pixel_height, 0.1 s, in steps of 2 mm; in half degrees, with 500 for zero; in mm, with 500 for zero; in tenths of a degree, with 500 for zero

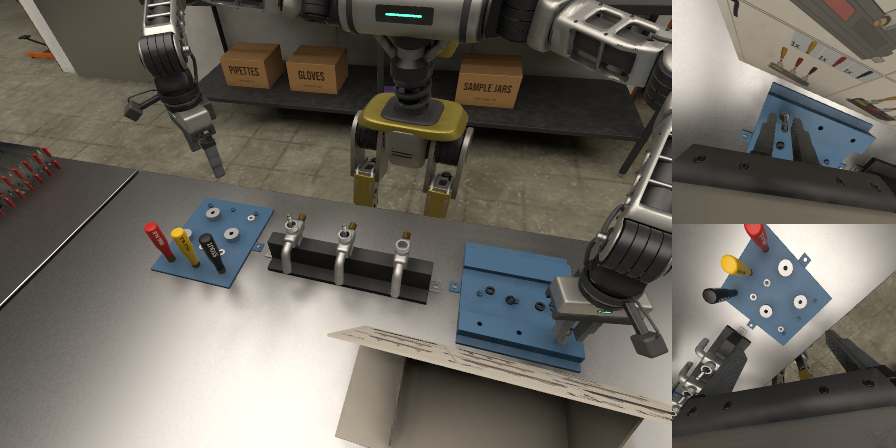R -301 442 617, 0 100 0, -62 0 79, 110. L 334 583 279, 0 100 0, -99 0 12, 22. Base. Camera 1498, -6 73 68, 100 8 0

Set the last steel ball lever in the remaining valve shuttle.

R205156528500500500500 L568330457500500500478 B500500500
